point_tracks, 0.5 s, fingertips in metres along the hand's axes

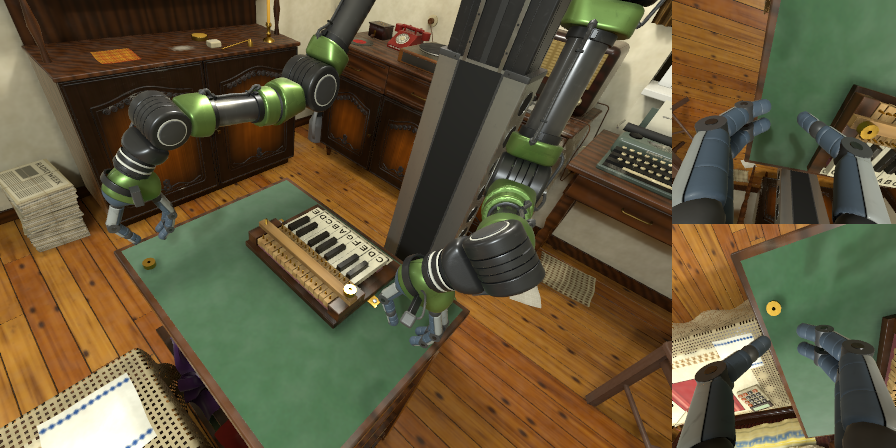R -370 18 690, -11 74 66, 82 -31 48, 29, tips 0 -23 145, 12 22 146, -12 22 146. L 121 176 602, -11 74 66, -82 -45 36, 29, tips 0 23 146, 12 -22 147, -12 -22 146. Base. Camera 1397, 11 -74 -66
0: (130.3, 182.4, 0.611)
1: (133.9, 236.4, 0.679)
2: (160.4, 228.3, 0.702)
3 thumb: (0.000, -0.023, 0.145)
4 index: (0.012, 0.022, 0.146)
5 middle: (-0.012, 0.022, 0.146)
10: (425.0, 281.0, 0.523)
11: (392.8, 317.6, 0.611)
12: (418.1, 333.3, 0.593)
13 thumb: (0.000, 0.023, 0.146)
14 index: (0.012, -0.022, 0.147)
15 middle: (-0.012, -0.022, 0.146)
base: (0.000, 0.000, 0.000)

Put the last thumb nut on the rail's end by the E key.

0: (126.8, 205.1, 0.651)
1: (130.1, 254.0, 0.719)
2: (155.4, 245.9, 0.742)
13 thumb: (0.000, 0.024, 0.146)
14 index: (0.012, -0.023, 0.147)
